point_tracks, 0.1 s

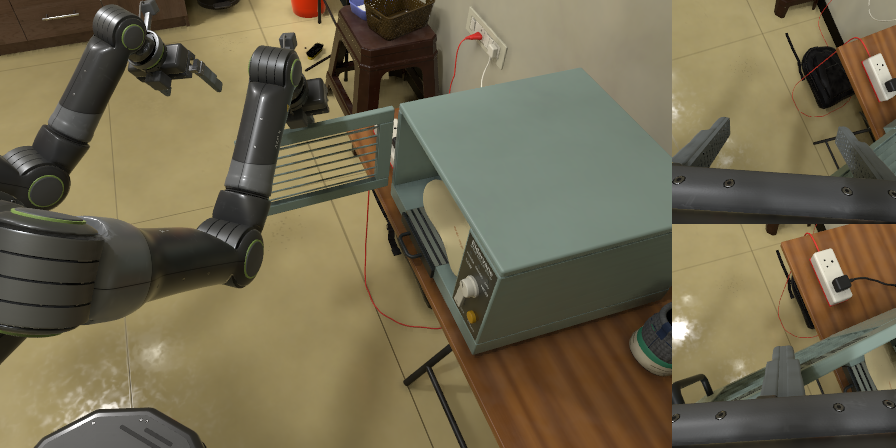R -52 -193 1086, 20 21 96, 98 -13 -18, 0. L -290 -273 1146, 34 24 91, 94 1 -35, 110. Camera 951, -1 -65 -76
0: (290.0, 93.5, 0.972)
1: (302.3, 121.6, 1.088)
2: (312.6, 119.9, 1.085)
10: (152.2, 55.8, 1.037)
11: (218.1, 83.8, 1.123)
12: (162.8, 88.6, 1.168)

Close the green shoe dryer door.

0: (297.0, 106.0, 0.950)
1: (310.5, 134.8, 1.065)
2: (320.9, 132.9, 1.061)
10: (152.2, 55.8, 1.037)
11: (218.0, 83.9, 1.123)
12: (162.7, 88.6, 1.168)
